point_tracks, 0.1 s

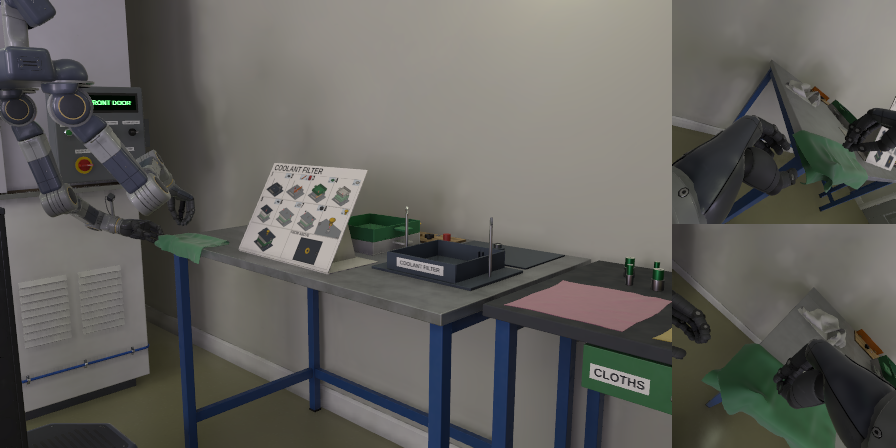R -535 -9 2113, 1 99 17, 62 -14 77, 0, tips 14 44 122, 22 52 126, 4 51 125, -12 50 122, -27 53 109. L -655 36 2220, 71 36 -61, -68 9 -73, 29, tips 15 -25 124, 21 -68 125, 4 -69 126, -13 -70 122, -28 -71 109. Base. Camera 1270, -1 -99 -17
0: (176.7, 185.6, 2.093)
1: (176.3, 220.9, 2.106)
2: (181.0, 220.1, 2.121)
3: (0.014, 0.044, 0.122)
4: (0.022, 0.052, 0.126)
5: (0.004, 0.051, 0.125)
6: (-0.012, 0.050, 0.122)
7: (-0.027, 0.053, 0.109)
10: (135.8, 221.3, 2.293)
11: (146.6, 233.8, 2.202)
12: (158.8, 232.5, 2.238)
13: (0.015, -0.025, 0.124)
14: (0.021, -0.068, 0.125)
15: (0.004, -0.069, 0.126)
16: (-0.013, -0.070, 0.122)
17: (-0.028, -0.071, 0.109)
base: (0.000, 0.000, 0.000)

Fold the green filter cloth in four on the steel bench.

3: (0.015, 0.046, 0.122)
4: (0.022, 0.050, 0.126)
5: (0.003, 0.049, 0.125)
6: (-0.012, 0.051, 0.122)
10: (134.4, 223.7, 2.294)
11: (145.6, 233.5, 2.200)
12: (157.5, 233.9, 2.237)
13: (0.015, -0.025, 0.125)
14: (0.021, -0.069, 0.125)
